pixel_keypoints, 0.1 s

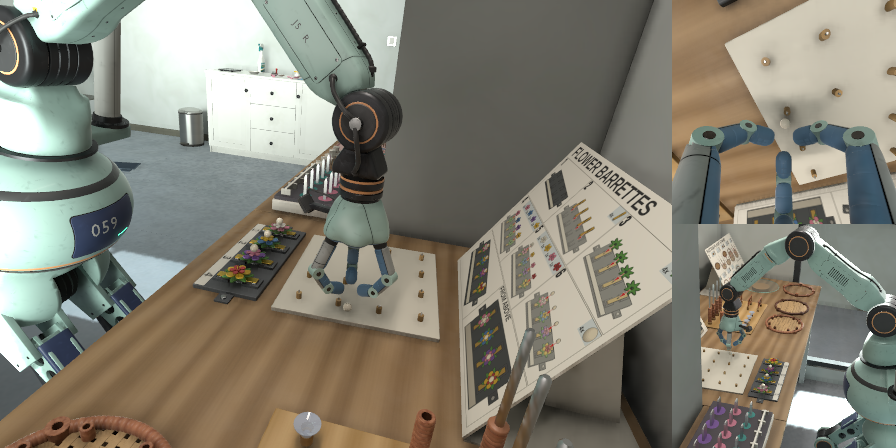R 22 98 610, -7 91 40, 89 -12 44, 23, tips 0 -20 132, 17 10 133, -17 10 132. Base. Camera 383, 8 -91 -41

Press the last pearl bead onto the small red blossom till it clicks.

R519499514498611512526602515t500500500i500500500m500500500
